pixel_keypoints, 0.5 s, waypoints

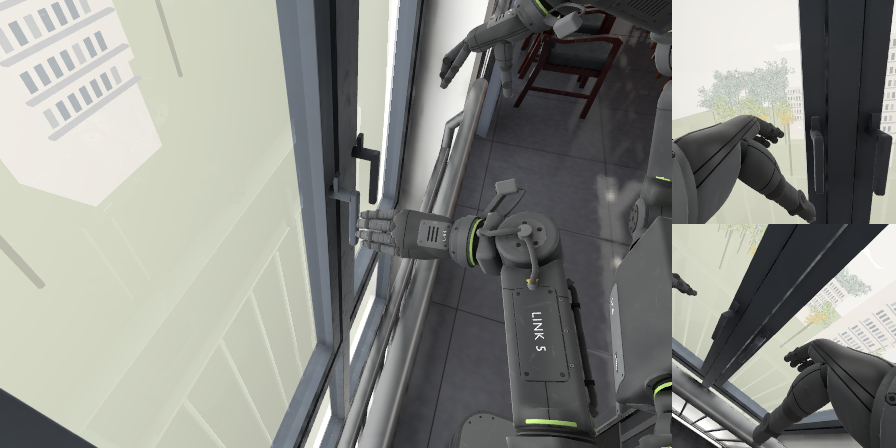R 225 -221 659, 2 68 74, -93 -25 26, 81, tips 13 -10 103, 18 89 104, 3 90 105, -11 90 102, -24 88 86. L 88 1 623, -28 0 96, 94 18 28, 81, tips 12 11 103, 18 -89 104, 3 -89 105, -11 -90 102, -24 -87 86. Camera 1957, -2 -68 -74

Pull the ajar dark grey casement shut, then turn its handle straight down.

done
